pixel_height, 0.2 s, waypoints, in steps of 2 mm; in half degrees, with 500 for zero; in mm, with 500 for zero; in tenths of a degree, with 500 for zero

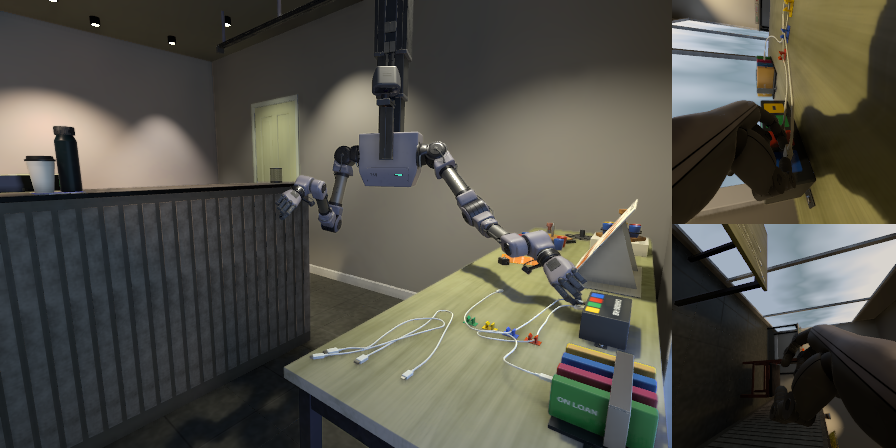R -231 209 1377, -63 73 -25, 18 -18 -97, 16, tips 15 25 108, 23 68 109, 5 44 74, -11 40 66, -27 38 59. L 692 377 912, 56 67 -49, 59 9 80, 5, tips 16 -31 108, 22 -56 110, 5 -46 62, -12 -43 55, -28 -41 50. Base. Camera 1239, 0 16 99, 100 0 0

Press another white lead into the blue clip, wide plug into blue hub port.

R278218515500500500499t500500500i500500500m500499500r500500500l500500500 L582302431500500500495t502491496i499510494m500500500r500500500l500500500 B500500500
